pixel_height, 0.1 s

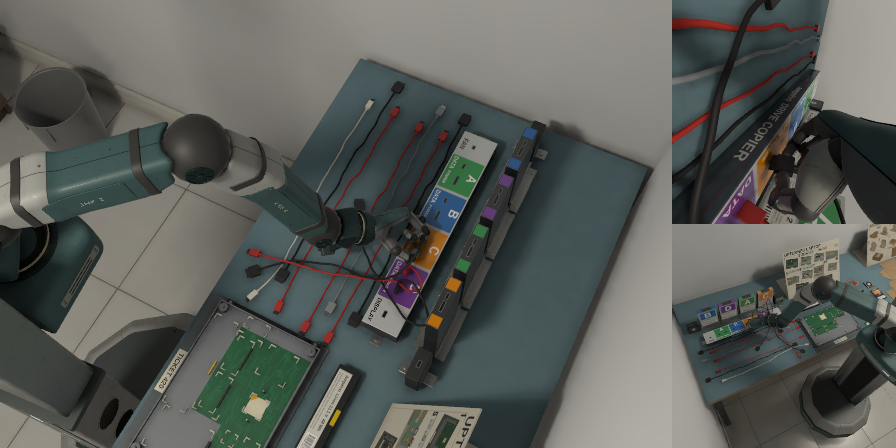R 72 1385 628, 69 57 -45, 50 7 86, 9, tips 13 31 107, 18 64 108, 6 45 64. Base. Camera 1431, -7 89 45, 100 7 0

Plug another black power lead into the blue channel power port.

R423246052501500499491t503504498i500495498m500500499 B500500500
